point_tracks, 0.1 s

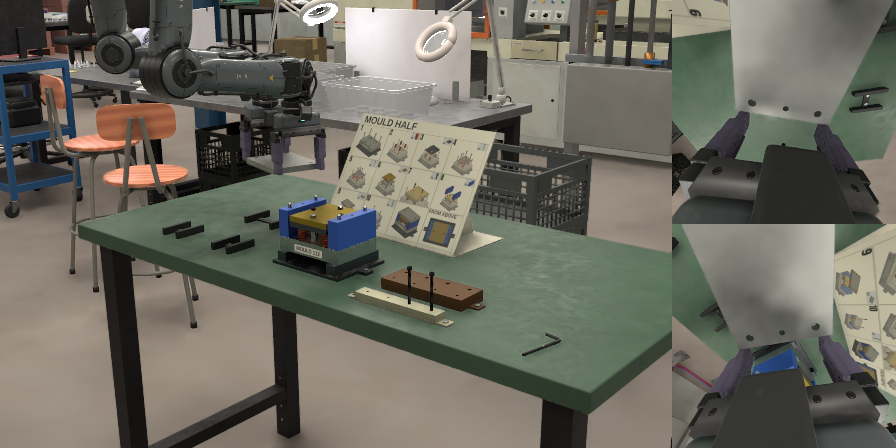R -83 -130 2003, 4 97 25, 89 -14 43, 94. L -173 -174 2173, -2 94 33, -89 14 -44, 93. Base. Camera 622, -2 -96 -29
0: (295.9, 113.1, 1.973)
1: (275.4, 168.7, 1.978)
2: (320.8, 162.9, 2.027)
10: (264.4, 104.5, 2.133)
11: (243.4, 154.8, 2.148)
12: (285.8, 150.1, 2.198)
base: (0.000, 0.000, 0.000)

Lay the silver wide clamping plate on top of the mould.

0: (298.8, 113.3, 1.958)
1: (278.6, 169.4, 1.963)
2: (322.0, 162.4, 2.021)
10: (265.6, 104.4, 2.087)
11: (246.5, 157.0, 2.093)
12: (288.2, 150.9, 2.151)
